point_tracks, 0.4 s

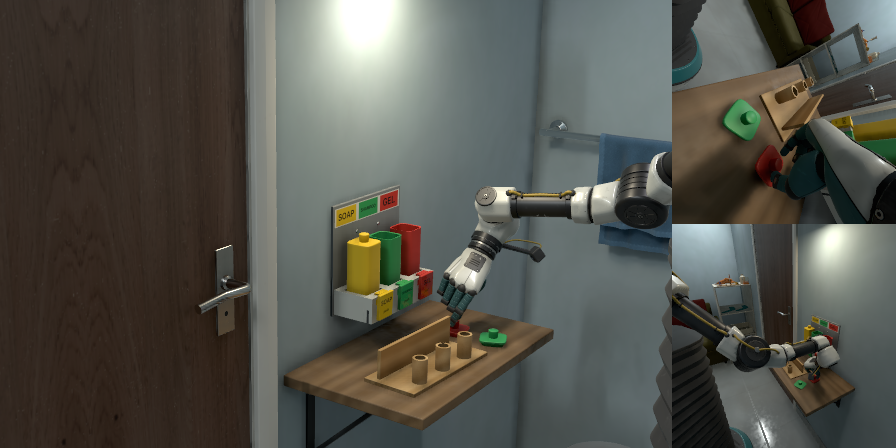R 243 189 2041, -34 86 38, -37 24 -90, 14, tips 15 27 124, 15 68 125, 7 43 74, -10 40 66, -22 39 60. Base. Camera 753, 1 -96 -26
0: (478.4, 266.3, 1.996)
1: (457.1, 313.6, 2.056)
2: (452.7, 319.1, 2.026)
3: (0.015, 0.027, 0.124)
4: (0.015, 0.068, 0.125)
5: (0.007, 0.043, 0.074)
6: (-0.010, 0.040, 0.066)
7: (-0.022, 0.039, 0.060)
base: (0.000, 0.000, 0.000)

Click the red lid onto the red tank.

0: (478.2, 269.1, 1.998)
1: (456.5, 316.8, 2.055)
2: (453.0, 321.1, 2.031)
3: (0.014, 0.031, 0.124)
4: (0.015, 0.062, 0.125)
5: (0.006, 0.043, 0.074)
7: (-0.021, 0.040, 0.060)
